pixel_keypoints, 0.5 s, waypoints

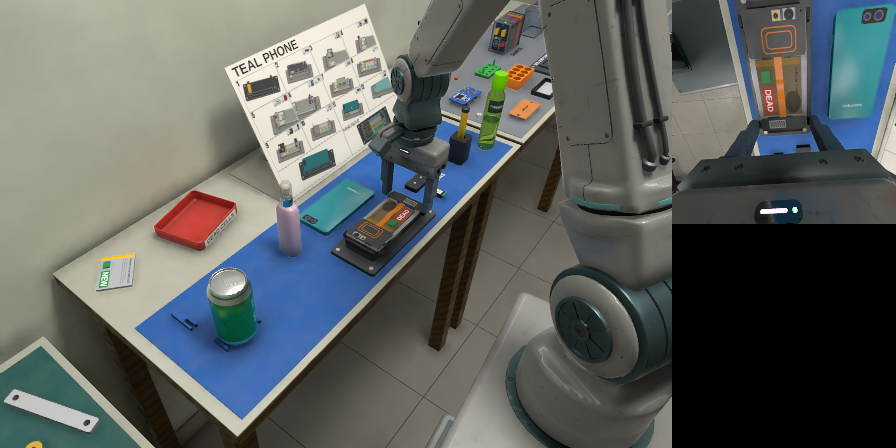R 124 -49 918, 0 75 66, -78 -41 47, 72. Base. Camera 1359, 0 -75 -67

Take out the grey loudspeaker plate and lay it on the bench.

R576370500580465513559450488 B500500500
